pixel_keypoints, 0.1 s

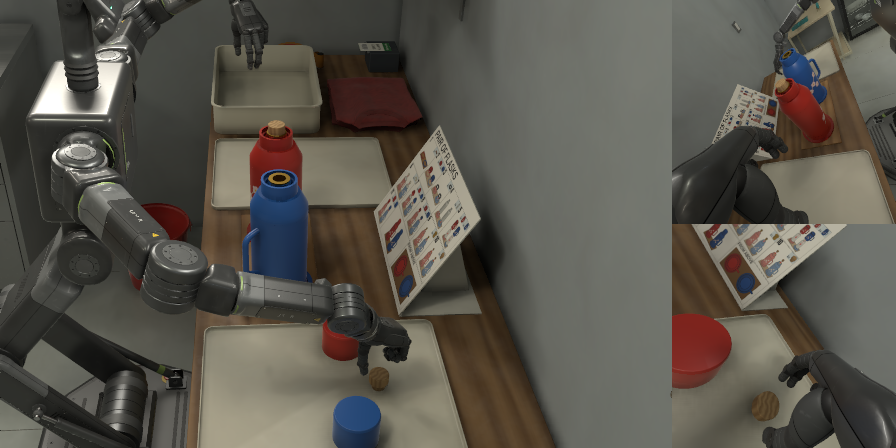R 86 271 1560, -4 82 56, 82 -30 49, 59, tips 15 10 125, 23 84 126, 6 84 126, -10 40 66, -21 39 60. L -232 -429 2037, -4 82 57, -51 -51 70, 76, tips 15 -1 124, 24 -92 125, 7 -93 125, -10 -40 65, -21 -39 60. Base. Camera 1181, 4 -82 -57

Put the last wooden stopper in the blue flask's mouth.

R547635500528715501557693499t500501500i500499500m500499500r500500500l500500500 L408183500t500500500i500500500m500500500r500500500l500500500 B500500500
